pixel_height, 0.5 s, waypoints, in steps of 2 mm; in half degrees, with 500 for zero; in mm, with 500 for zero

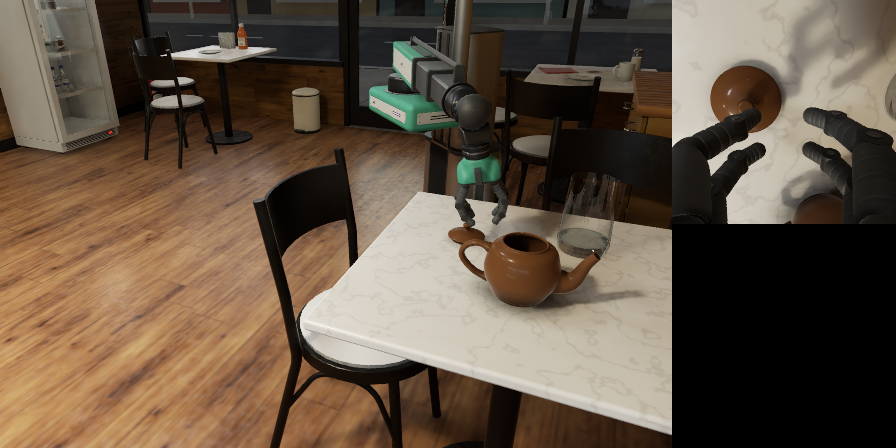R 327 510 1098, 20 98 2, 95 -19 -24, 37, tips 19 -28 147, 18 25 147, -18 25 147, -18 -26 147. Camera 1332, -1 43 90, 100 2 0

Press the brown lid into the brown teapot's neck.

R470215409494473522496t500502500i500500500m500500500r500501500
